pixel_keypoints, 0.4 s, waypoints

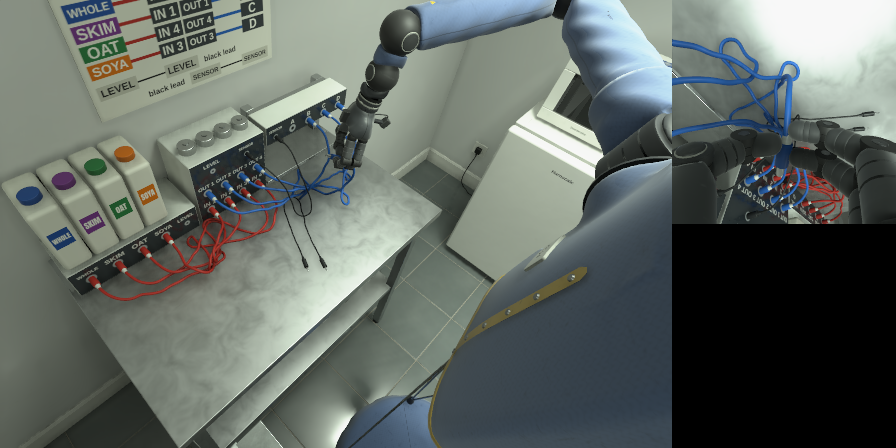R 9 -178 1065, -37 62 69, 18 78 -60, 6, tips 0 -14 158, 15 13 159, -15 16 160. Base. Camera 898, 10 -63 -77

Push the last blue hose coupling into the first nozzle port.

R503335506490380515488385520t500510495i500492496m500490496 B500500500
